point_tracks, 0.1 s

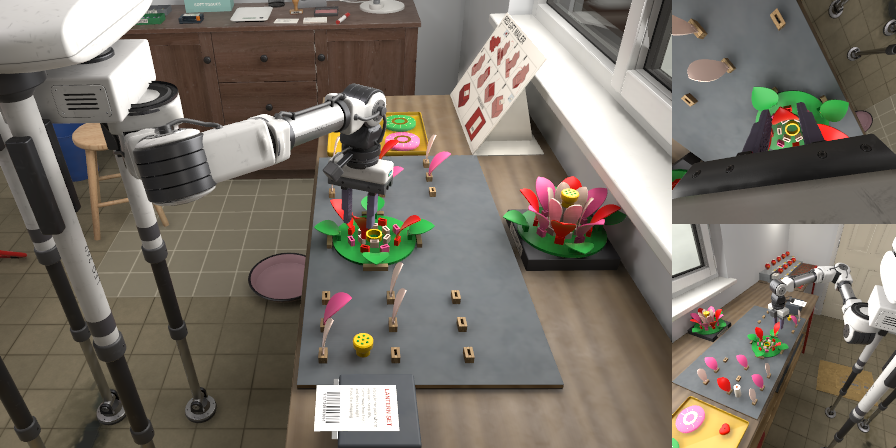R 44 -11 1077, 0 85 52, -92 -21 34, 36. Base. Camera 733, -3 -82 -57
0: (359.8, 160.1, 1.015)
1: (371.8, 220.4, 1.068)
2: (344.6, 214.4, 1.087)
base: (0.000, 0.000, 0.000)

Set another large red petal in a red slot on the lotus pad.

0: (359.7, 166.5, 1.021)
1: (371.2, 225.9, 1.075)
2: (345.6, 220.1, 1.093)
